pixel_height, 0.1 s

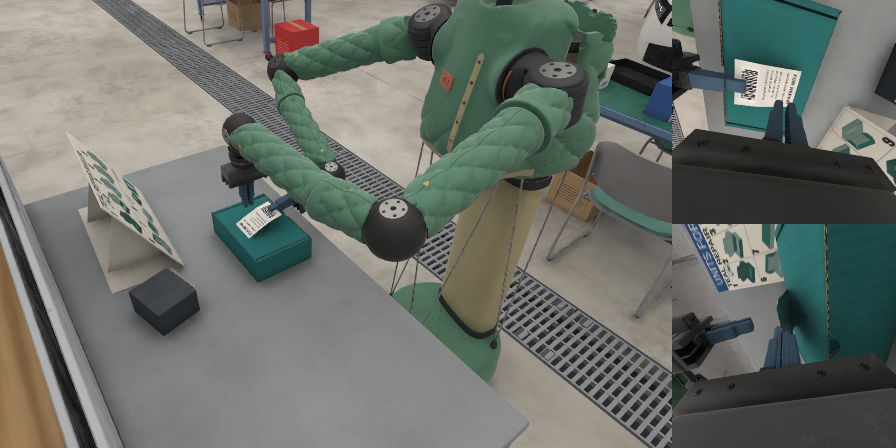R -149 827 1088, -79 18 -59, 14 98 11, 0. L -210 768 1042, 0 100 0, -80 0 -60, 5. Base. Camera 939, 2 63 78, 100 -4 0

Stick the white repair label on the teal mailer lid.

R274212093499499500500 L248207148500500500502 B500500500
